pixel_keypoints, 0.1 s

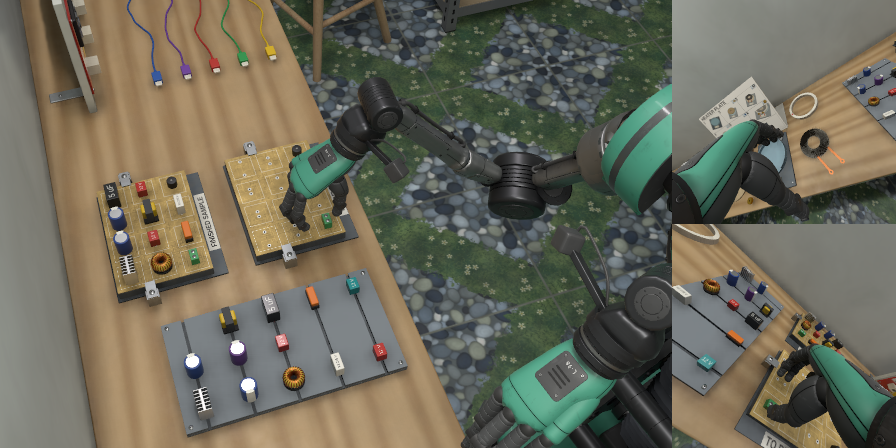R -29 -13 1290, 0 58 81, -92 31 -23, 42, tips 15 15 126, 23 71 126, 6 72 126, -10 40 66, -21 39 59. L 194 209 871, 0 59 81, 87 -39 29, 96, tips 15 12 123, 21 -106 124, 4 -106 125, -13 -107 122, -28 -104 102. Base. Camera 1104, 1 -59 -81

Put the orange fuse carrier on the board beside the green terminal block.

R479441474496504475463521476t500507499i500500500m500500500r500500499l500500499 L705718499724755499637830499 B500500500
